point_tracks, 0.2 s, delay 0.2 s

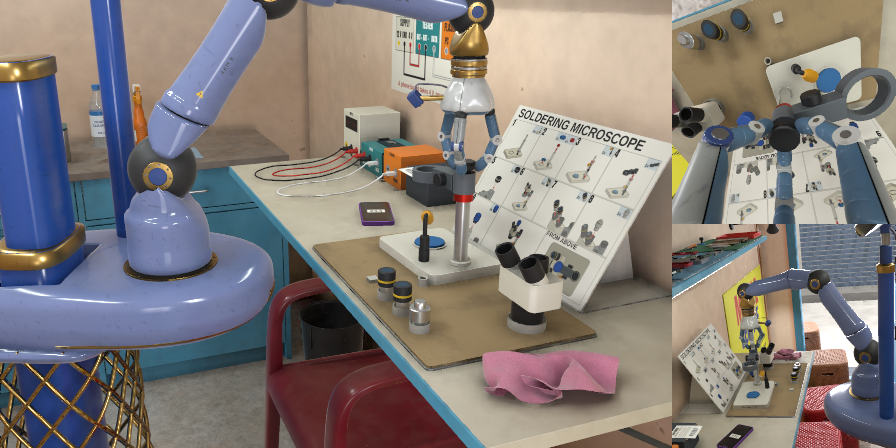R 223 -104 1213, 2 95 31, 42 -29 86, 29, tips 0 -22 146, 20 11 146, -19 12 146. Base. Camera 507, -1 -95 -32
0: (466.9, 92.6, 1.176)
1: (460.4, 166.0, 1.192)
2: (468.0, 159.9, 1.234)
3: (0.000, -0.022, 0.146)
4: (0.020, 0.011, 0.146)
5: (-0.019, 0.012, 0.146)
base: (0.000, 0.000, 0.000)

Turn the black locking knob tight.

0: (466.8, 91.9, 1.176)
1: (454.9, 162.9, 1.209)
2: (473.8, 161.5, 1.216)
3: (0.000, -0.011, 0.142)
4: (0.005, 0.003, 0.139)
5: (-0.006, 0.003, 0.139)
